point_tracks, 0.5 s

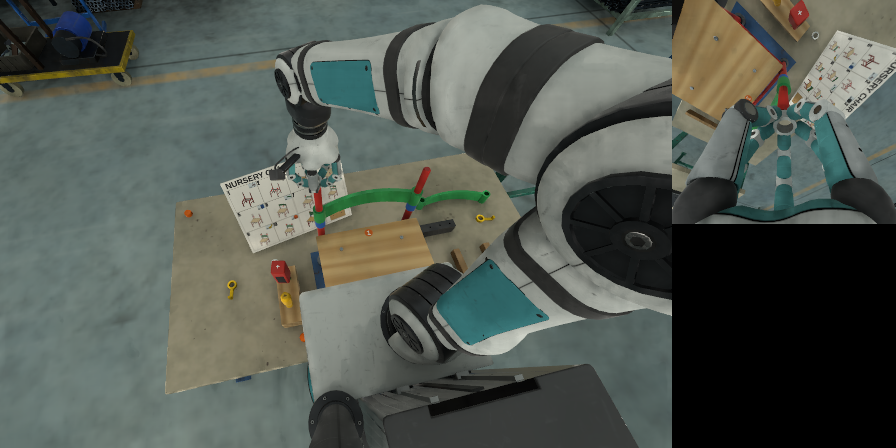R -45 -99 638, 0 47 88, 0 -88 47, 23, tips 0 -18 146, 19 -6 146, 12 16 146, -11 16 146, -17 -6 146. Base. Head -12 62. Camera 1033, 0 -47 -88
0: (310.8, 139.2, 0.532)
1: (314.4, 186.4, 0.628)
2: (315.1, 170.8, 0.648)
3: (0.000, -0.018, 0.146)
4: (0.019, -0.006, 0.146)
5: (0.012, 0.016, 0.146)
6: (-0.011, 0.016, 0.146)
7: (-0.017, -0.006, 0.146)
base: (0.000, 0.000, 0.000)
head: (-0.210, 1.082)

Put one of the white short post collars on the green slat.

0: (311.8, 147.1, 0.549)
1: (315.2, 189.1, 0.649)
2: (315.6, 179.2, 0.662)
3: (0.000, -0.009, 0.141)
4: (0.004, -0.001, 0.137)
5: (0.003, 0.003, 0.138)
6: (-0.002, 0.004, 0.138)
7: (-0.002, -0.001, 0.138)
head: (-0.208, 1.082)
